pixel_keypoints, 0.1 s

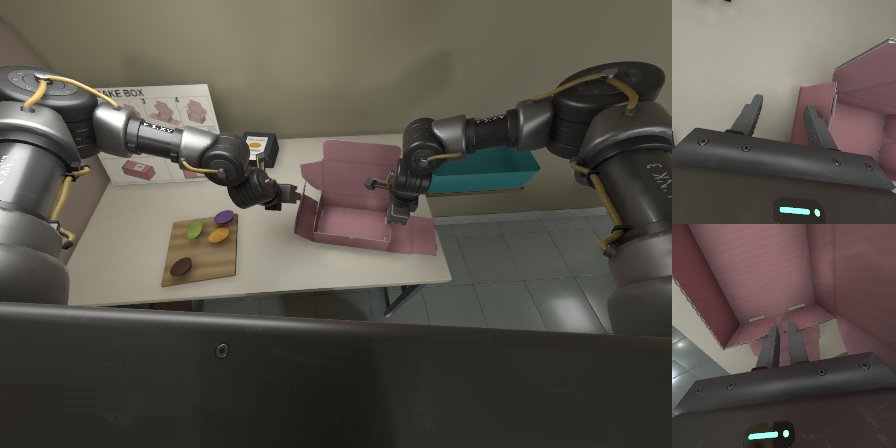R 166 -18 712, 1 41 91, 17 -90 40, 13. L -145 -84 720, 18 -4 98, 98 7 -17, 57. Base. Head 3 60. Camera 682, 0 -50 -87

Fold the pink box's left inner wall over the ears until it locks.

R563462517553502511555483516 L438454509475457491445460514 B500500500
